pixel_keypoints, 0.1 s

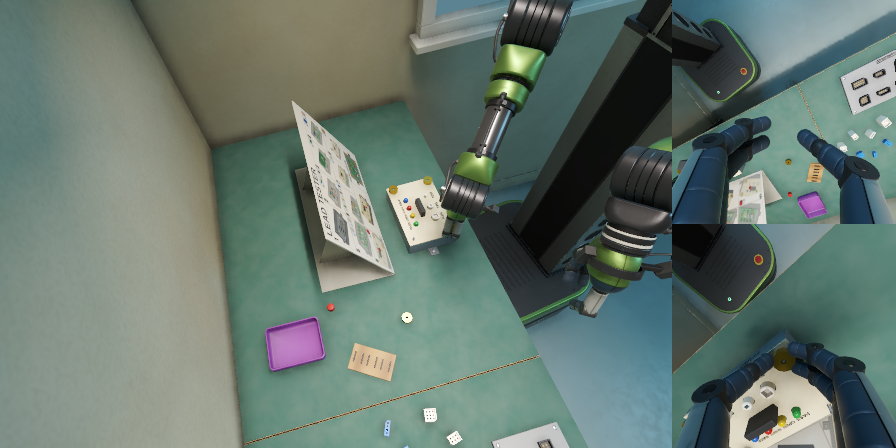R 295 6 979, 9 52 85, -33 82 -47, 15, tips 0 -19 144, 12 13 145, -12 14 146. L 413 115 659, 9 52 85, -31 82 -47, 29, tips 0 23 145, 12 -22 147, -12 -23 147. Base. Camera 926, -9 -52 -85

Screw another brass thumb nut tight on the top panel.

R623461500617499494611505506t500511496i500493497m500490496 L774552500738619498738577502t500500500i500500500m500500500 B500500500
